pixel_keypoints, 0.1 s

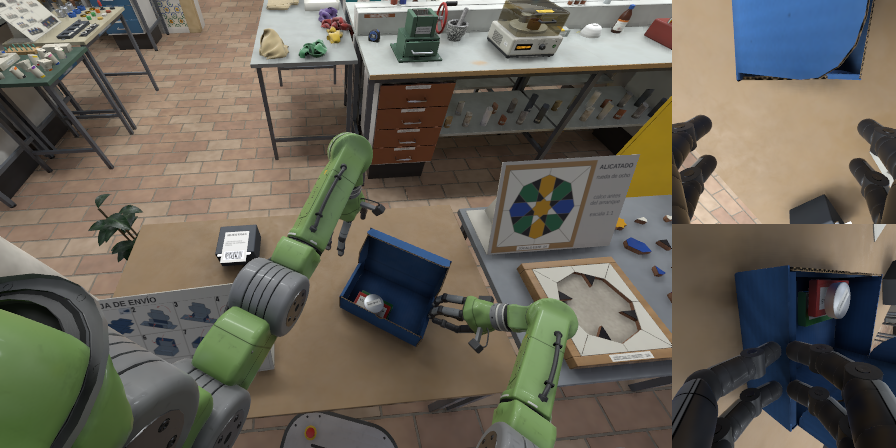R 268 235 773, -62 17 76, -62 -70 -35, 3, tips 18 -9 147, 18 10 146, -18 10 146, -18 -10 146. L 28 16 775, 0 62 79, -47 70 -54, 117, tips 19 67 146, 18 -66 147, -18 -66 147, -18 66 147. Base. Camera 836, 0 -62 -79

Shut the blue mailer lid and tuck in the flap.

R644636503599633501597629504t500500500i500497499m500500500r500500500 L511462501496538497521481503t500500501i500499500m500500500r500500500 B500500500
